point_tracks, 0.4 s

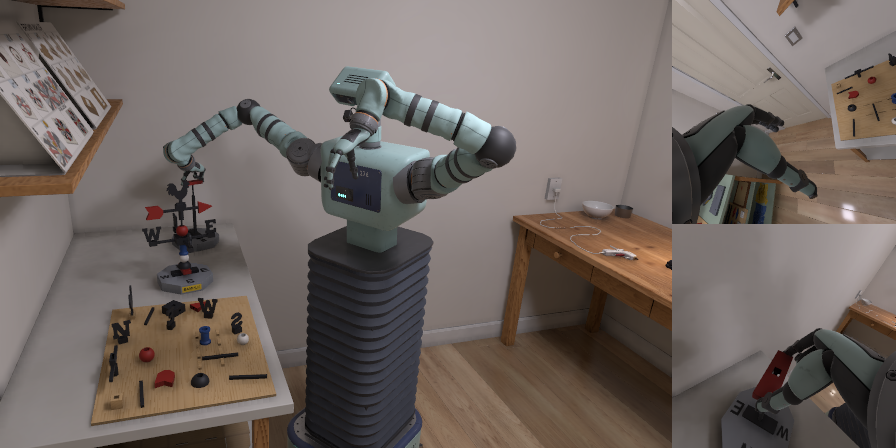R -547 -164 1993, -35 66 66, 78 -19 60, 48, tips 12 -2 105, 13 79 107, 5 38 53. L 14 -100 1165, -4 94 35, 62 -25 75, 81, tips 13 10 103, 18 -89 104, 3 -90 105. Base. Camera 807, 4 -94 -34
0: (197.7, 156.8, 1.914)
1: (183.8, 181.5, 1.973)
2: (200.4, 179.1, 2.013)
3: (0.012, -0.002, 0.105)
4: (0.013, 0.079, 0.107)
5: (0.005, 0.038, 0.053)
10: (343.6, 124.5, 1.123)
11: (354.5, 174.2, 1.203)
12: (327.2, 182.7, 1.127)
13: (0.013, 0.010, 0.103)
14: (0.018, -0.089, 0.104)
15: (0.003, -0.090, 0.105)
base: (0.000, 0.000, 0.000)

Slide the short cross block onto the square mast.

0: (198.3, 167.4, 1.928)
1: (186.4, 191.3, 1.991)
2: (199.2, 189.2, 2.023)
3: (0.013, 0.016, 0.106)
4: (0.013, 0.065, 0.108)
5: (0.005, 0.037, 0.053)
10: (343.5, 124.5, 1.124)
11: (354.5, 174.2, 1.203)
12: (327.2, 182.6, 1.127)
